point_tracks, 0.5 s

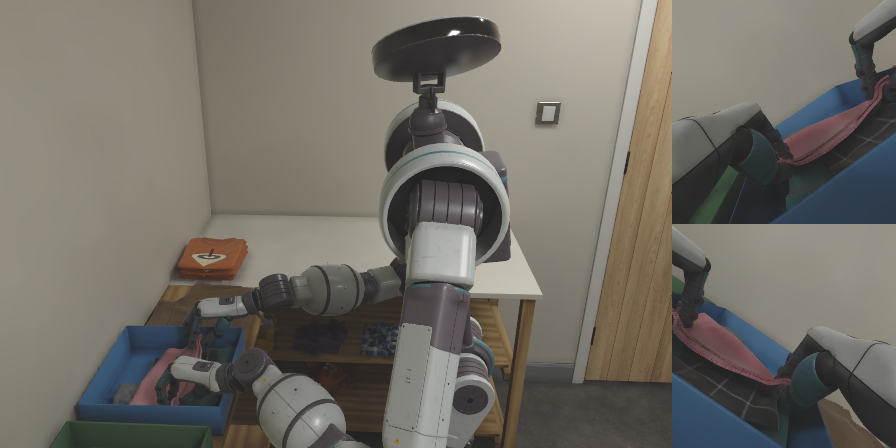R -371 310 1640, -54 79 29, -83 -47 -29, 0, tips 24 43 154, 32 64 155, 6 63 154. L -377 405 1442, -53 72 45, 82 56 7, 1, tips 19 -41 153, 30 -62 155, 3 -63 155. Base. Camera 1815, 0 -91 -41
0: (216.6, 306.6, 1.604)
1: (197.7, 342.2, 1.642)
2: (190.9, 339.0, 1.637)
3: (0.024, 0.043, 0.154)
4: (0.032, 0.064, 0.155)
5: (0.006, 0.063, 0.154)
10: (194.7, 365.4, 1.389)
11: (176.2, 399.9, 1.443)
12: (168.7, 395.0, 1.442)
13: (0.019, -0.041, 0.153)
14: (0.030, -0.062, 0.155)
15: (0.003, -0.063, 0.155)
base: (0.000, 0.000, 0.000)

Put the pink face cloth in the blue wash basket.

0: (216.2, 307.3, 1.602)
1: (197.7, 342.9, 1.641)
2: (190.8, 339.8, 1.635)
3: (0.023, 0.052, 0.150)
4: (0.030, 0.066, 0.153)
5: (0.006, 0.072, 0.153)
10: (194.9, 365.9, 1.387)
11: (176.2, 400.3, 1.441)
12: (168.9, 395.6, 1.440)
13: (0.022, -0.050, 0.150)
14: (0.030, -0.065, 0.154)
15: (0.006, -0.070, 0.154)
